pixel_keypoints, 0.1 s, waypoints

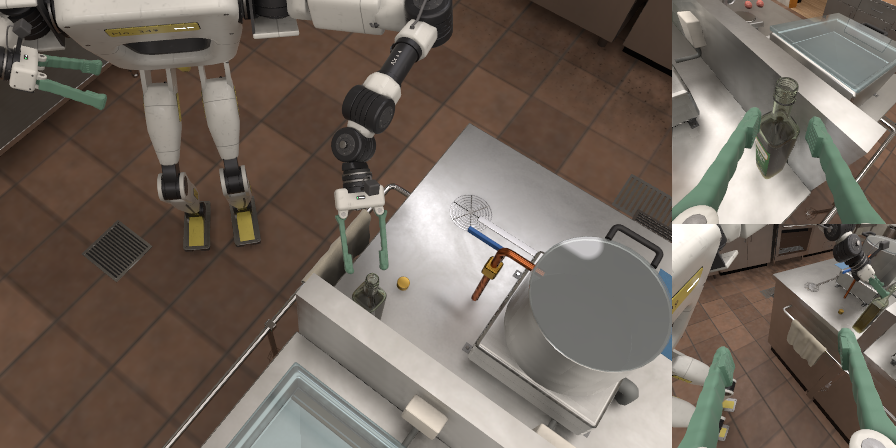R -496 -292 1345, 86 12 50, 31 66 -68, 124. L 63 84 1348, 11 99 2, -99 11 -9, 55. Camera 2390, 2 -47 -88

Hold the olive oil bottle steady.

R200270500261264500265317500 L524491497514580497547575497
